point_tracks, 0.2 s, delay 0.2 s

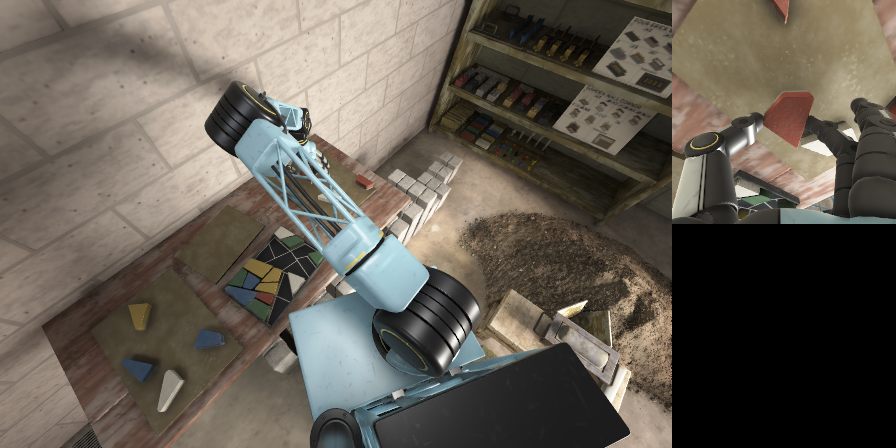R -131 -228 1217, 4 51 86, 100 -7 0, 52, tips 0 -39 176, 30 96 176, 0 37 178, -30 96 176. Base. Camera 1024, 0 -52 -85
0: (301.2, 150.9, 1.114)
1: (296.9, 171.6, 1.217)
2: (313.3, 170.4, 1.217)
3: (0.000, -0.039, 0.176)
4: (0.030, 0.096, 0.176)
5: (0.000, 0.037, 0.178)
6: (-0.030, 0.096, 0.176)
base: (0.000, 0.000, 0.000)

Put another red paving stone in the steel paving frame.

0: (291.2, 166.2, 1.070)
1: (290.4, 188.9, 1.165)
2: (301.7, 182.0, 1.182)
3: (0.000, -0.023, 0.172)
4: (0.030, 0.095, 0.176)
5: (0.000, 0.013, 0.171)
6: (-0.030, 0.095, 0.176)
